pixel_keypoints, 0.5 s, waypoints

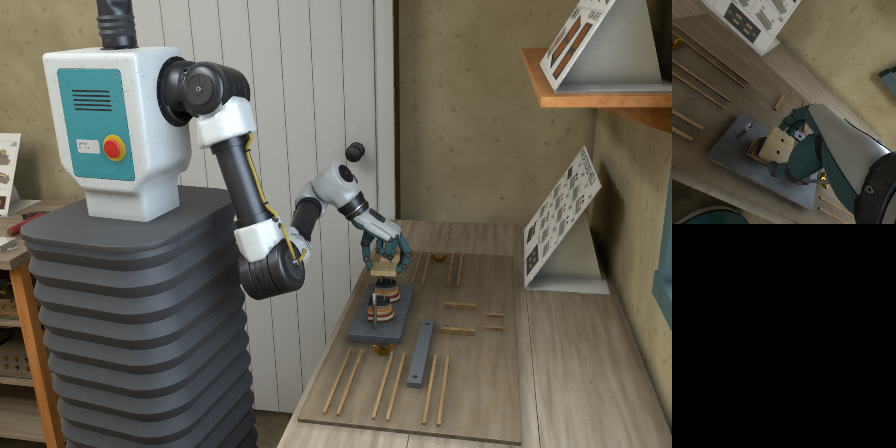R 109 92 1488, 3 95 32, 98 3 -19, 51, tips 16 14 124, 24 80 125, 6 80 125, -10 43 56, -22 42 51. Base. Camera 1486, -4 -95 -32

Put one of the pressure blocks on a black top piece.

R547489501536564501560565502t501515498i499492499m500492498r500500500l500500500 B500500501
